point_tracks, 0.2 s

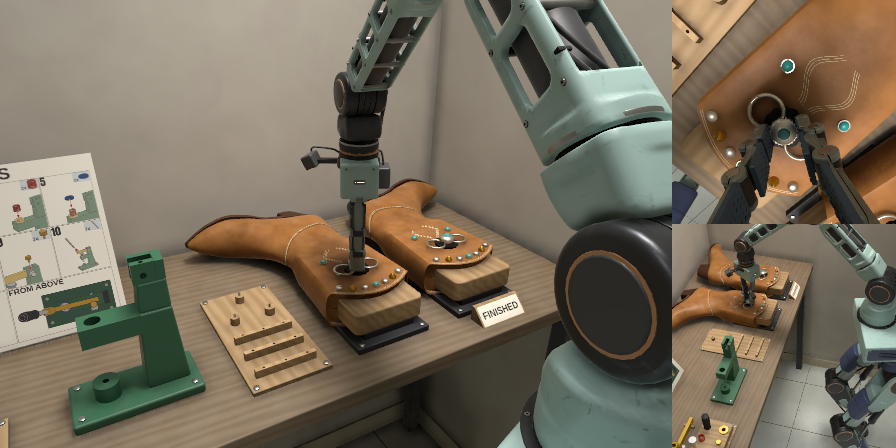R 36 53 931, 0 91 42, 0 -42 91, 27. Base. Camera 1345, 0 -91 -42
0: (357.0, 189.3, 0.880)
1: (356.4, 259.6, 0.910)
2: (355.3, 247.0, 0.952)
base: (0.000, 0.000, 0.000)

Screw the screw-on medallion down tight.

0: (355.6, 189.5, 0.879)
1: (351.6, 255.7, 0.922)
2: (356.5, 250.9, 0.938)
